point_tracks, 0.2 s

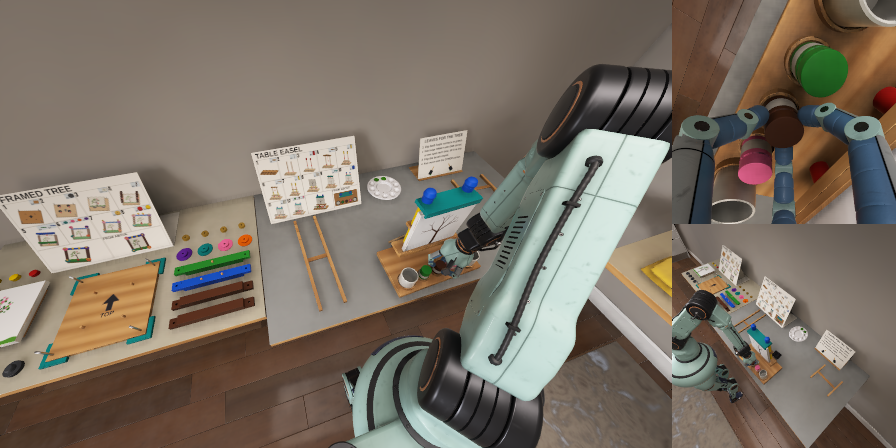R 366 144 785, -8 53 85, -33 -82 47, 31, tips 0 -24 146, 20 11 146, -20 12 147. Base. Head -17 53. Camera 1562, 0 -61 -79
0: (458.4, 249.4, 0.683)
1: (443.6, 270.6, 0.773)
2: (435.6, 257.6, 0.797)
3: (0.000, -0.024, 0.146)
4: (0.020, 0.011, 0.146)
5: (-0.020, 0.012, 0.147)
base: (0.000, 0.000, 0.000)
head: (-0.300, 0.918)

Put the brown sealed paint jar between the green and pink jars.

0: (458.2, 249.3, 0.683)
1: (443.6, 270.8, 0.772)
2: (435.3, 257.2, 0.797)
3: (0.000, -0.026, 0.146)
4: (0.022, 0.012, 0.146)
5: (-0.022, 0.012, 0.147)
head: (-0.299, 0.918)
